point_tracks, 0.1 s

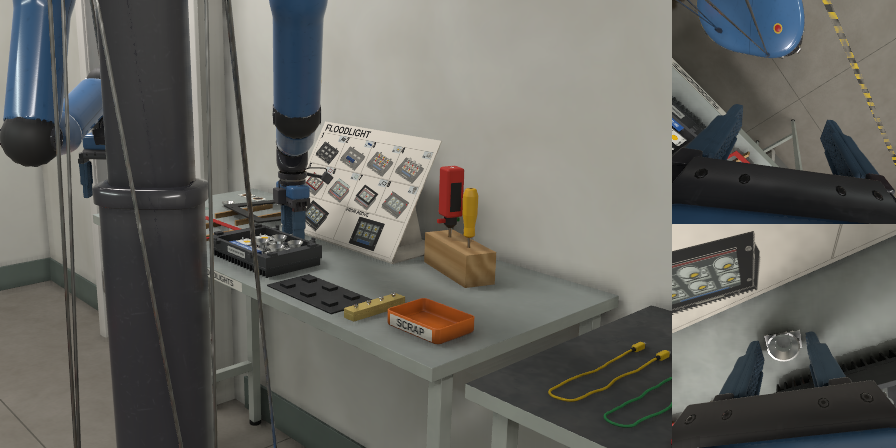R -105 20 2000, 0 97 26, 47 23 -85, 52. L -471 -67 1716, 0 97 26, -100 -3 9, 94. Base. Camera 557, 0 -97 -26
0: (291.6, 183.4, 1.969)
1: (286.2, 228.0, 2.031)
2: (298.6, 234.8, 1.969)
10: (107.4, 134.2, 1.685)
11: (85.0, 190.3, 1.721)
12: (137.6, 191.6, 1.711)
base: (0.000, 0.000, 0.000)

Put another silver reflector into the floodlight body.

0: (291.6, 183.5, 1.969)
1: (288.2, 229.1, 2.021)
2: (296.4, 233.7, 1.980)
